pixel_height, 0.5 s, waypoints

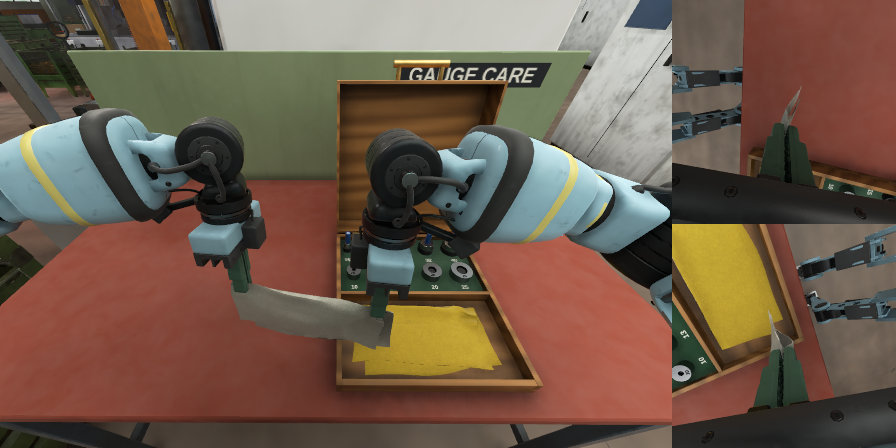R 62 332 195, -3 98 -21, -12 -21 -97, 2. L -150 333 238, -2 98 -22, 10 22 97, 3. Base. Head 0 41. Camera 517, 0 66 75, 100 0 0

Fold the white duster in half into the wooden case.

R436331189497487499499 L280313188496488500502 B500499500 E501500
